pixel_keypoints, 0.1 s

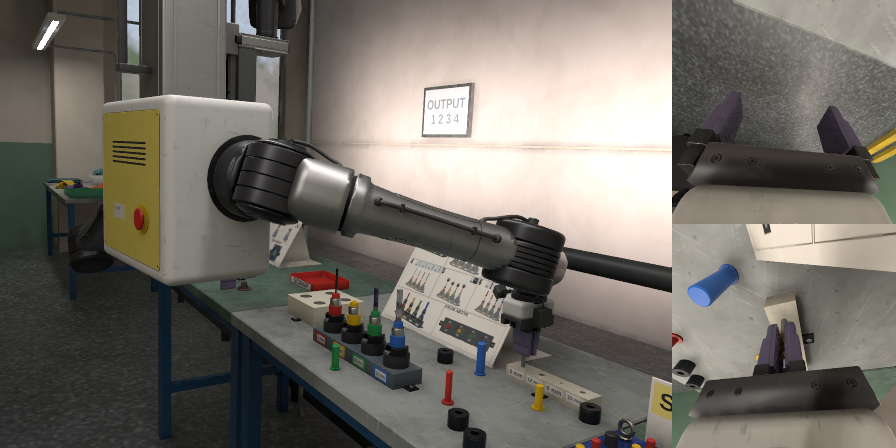R 386 253 1164, -4 99 13, 88 -3 48, 7. L -298 142 1445, -4 99 13, 62 13 -78, 94. Base. Camera 458, 4 -99 -13

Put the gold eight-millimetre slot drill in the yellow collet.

R693572496685658498691657495 L383512500 B500500500
